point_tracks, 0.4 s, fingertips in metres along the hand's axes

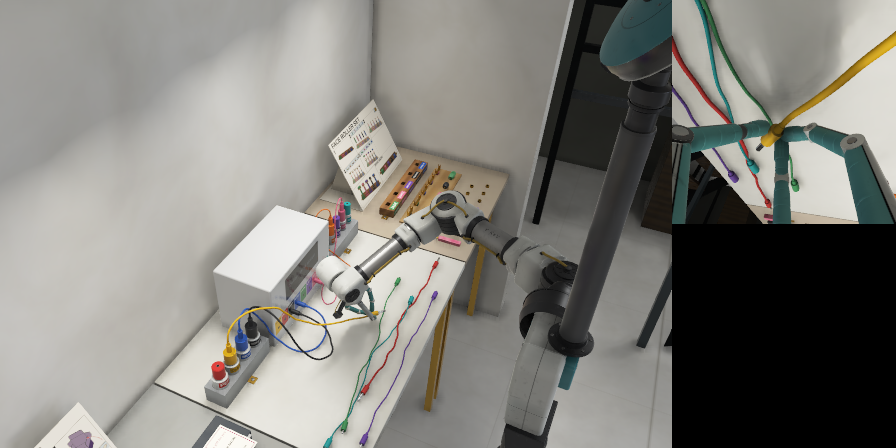R 108 278 1987, 40 48 78, -49 -60 63, 7, tips 0 -22 197, 3 -1 199, -4 -1 199. Base. Camera 2341, 0 -79 -62
0: (354.7, 296.0, 1.894)
1: (371.3, 313.9, 1.979)
2: (366.8, 308.0, 1.996)
3 thumb: (0.000, -0.022, 0.197)
4 index: (0.003, -0.001, 0.199)
5 middle: (-0.004, -0.001, 0.199)
base: (0.000, 0.000, 0.000)

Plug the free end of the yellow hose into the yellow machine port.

0: (359.9, 282.5, 1.838)
1: (376.3, 299.1, 1.930)
2: (363.0, 290.6, 1.954)
3 thumb: (0.000, -0.005, 0.193)
4 index: (-0.027, -0.015, 0.183)
5 middle: (0.027, -0.015, 0.183)
